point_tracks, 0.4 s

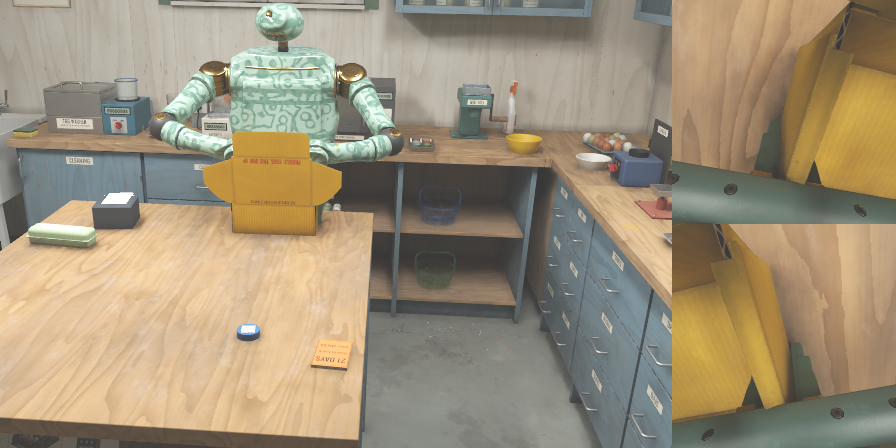R -311 -26 2165, -2 94 35, -100 -3 4, 16. L -63 -17 2151, -1 94 34, -100 -3 4, 9. Base. Camera 764, 2 -94 -35
0: (236.6, 179.0, 2.123)
1: (243.6, 215.1, 2.164)
2: (232.2, 214.8, 2.165)
10: (315.4, 181.4, 2.110)
11: (310.7, 217.6, 2.151)
12: (319.9, 217.9, 2.150)
base: (0.000, 0.000, 0.000)

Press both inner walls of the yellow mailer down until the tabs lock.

0: (236.5, 181.3, 2.125)
1: (243.4, 217.3, 2.166)
2: (232.1, 216.9, 2.168)
10: (314.3, 185.9, 2.113)
11: (310.8, 222.5, 2.155)
12: (325.6, 221.4, 2.152)
base: (0.000, 0.000, -0.001)
